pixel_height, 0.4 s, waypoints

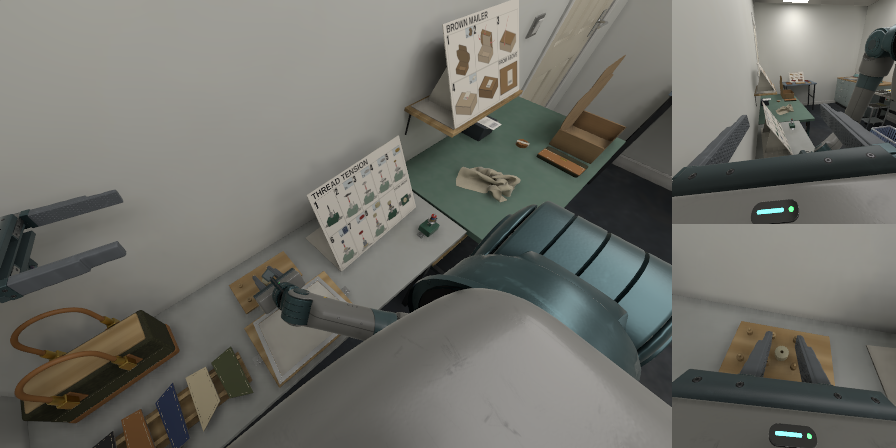R -226 776 385, -54 58 61, 75 0 66, 41. L -355 341 262, 86 7 50, 51 -12 -85, 128. Camera 832, 0 80 60, 100 0 0

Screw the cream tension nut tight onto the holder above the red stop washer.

R264277034 L111221491
